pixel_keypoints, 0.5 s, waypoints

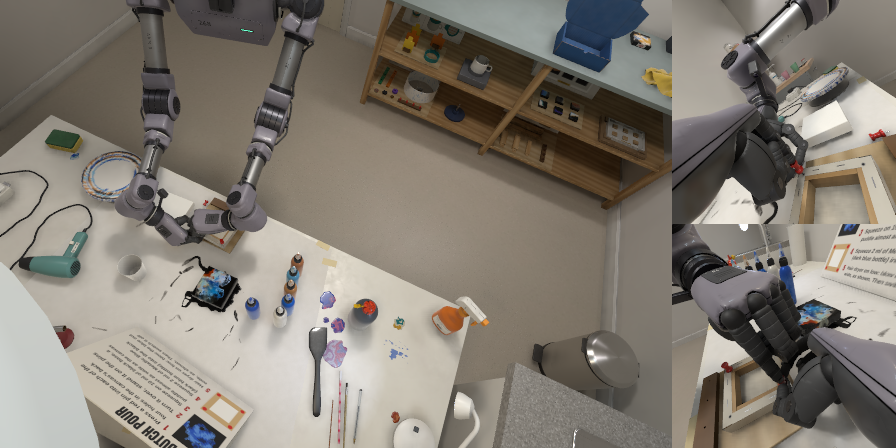R -444 22 1194, 50 -1 87, 41 89 -22, 1, tips 16 34 109, 22 55 110, 5 45 64, -12 42 57, -28 40 52. L -440 10 1165, -54 37 75, 84 28 47, 0, tips 21 -44 80, 20 -47 124, 5 -44 74, -11 -40 66, -27 -38 60. Base. Camera 1914, 14 -45 -88

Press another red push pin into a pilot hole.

R333511501365507500366512502t501506498i499495497m500500500r500500500l500500500 L375483505t500500500i500501500m500500500r500500500l500500500 B500500500
